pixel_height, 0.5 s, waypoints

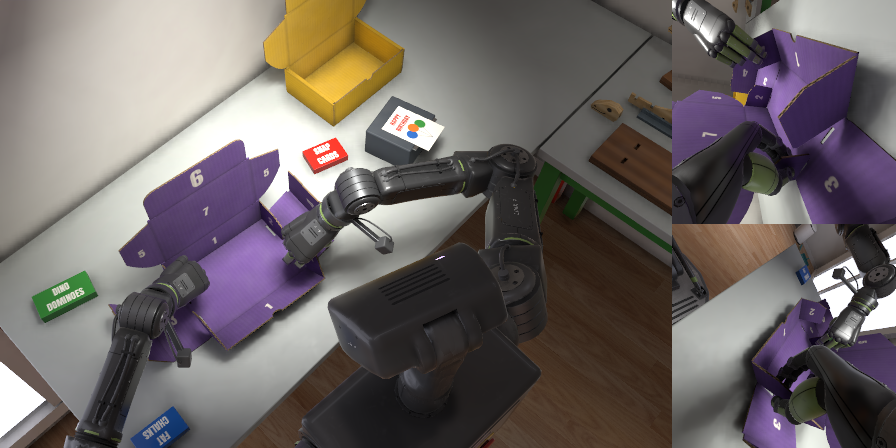R -57 1168 653, -13 91 38, -75 16 -64, 15, tips 15 31 124, 24 61 126, 6 61 125, -10 40 66, -21 39 60. L -298 1194 586, -40 83 40, -76 -5 -64, 0, tips 16 -39 124, 24 -52 125, 6 -51 125, -10 -43 56, -22 -41 51. Base. Camera 1234, 0 85 52, 100 0 0

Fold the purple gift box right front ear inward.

R305249066500500500485t500508500i500491500m500490500r500499500l500500500 L180288036499500500500t504483494i498508497m500506497r500500500l501501501 B500500500
